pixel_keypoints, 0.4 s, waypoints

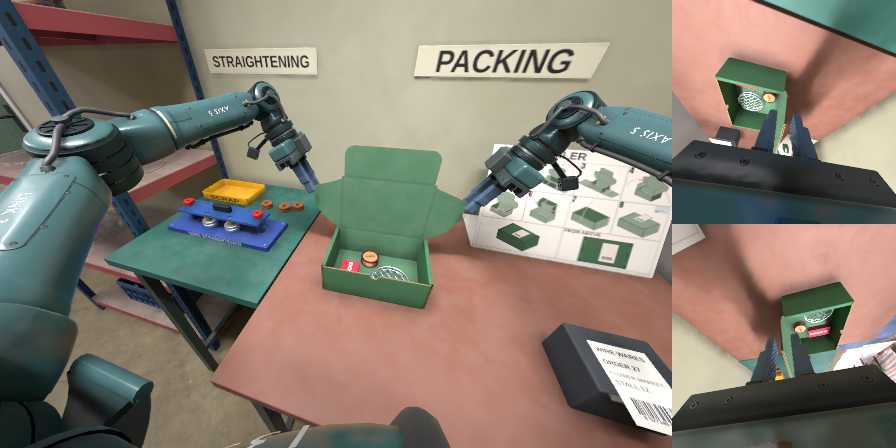R 298 -44 497, -47 63 62, -25 58 -77, 20. L -60 -99 566, 47 77 43, 22 -58 79, 20. Base. Camera 453, 0 -81 -59

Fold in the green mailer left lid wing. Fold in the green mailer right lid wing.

R672421535622475529624489531 L454392516482449516478461517 B500500500
